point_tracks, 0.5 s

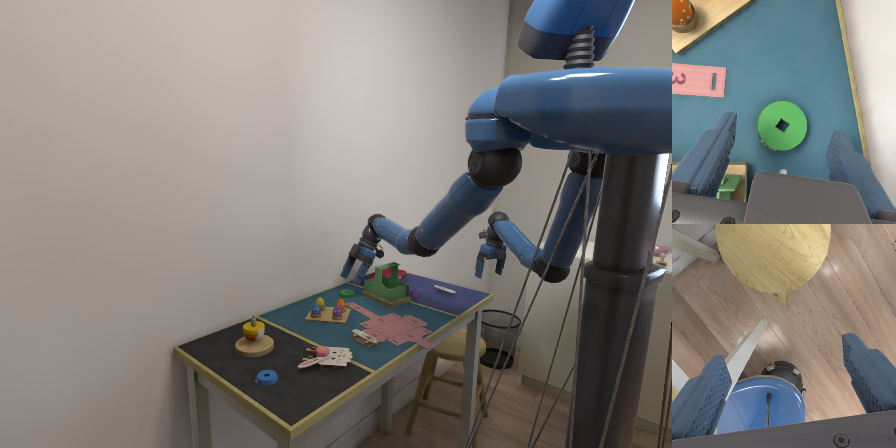R 621 198 1661, -5 94 33, 92 -8 38, 94. L 54 198 1498, -45 89 -8, -49 -17 86, 78. Base. Camera 554, 0 -98 -20
0: (493.0, 244.4, 1.622)
1: (476.7, 273.6, 1.639)
2: (498.5, 270.0, 1.683)
10: (364.3, 247.7, 1.507)
11: (342.9, 273.1, 1.540)
12: (356.8, 280.8, 1.456)
base: (0.000, 0.000, 0.000)

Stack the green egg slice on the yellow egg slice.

0: (493.0, 244.4, 1.621)
1: (476.7, 273.5, 1.639)
2: (498.5, 269.9, 1.682)
10: (359.3, 258.2, 1.507)
11: (339.8, 284.5, 1.529)
12: (350.0, 290.6, 1.466)
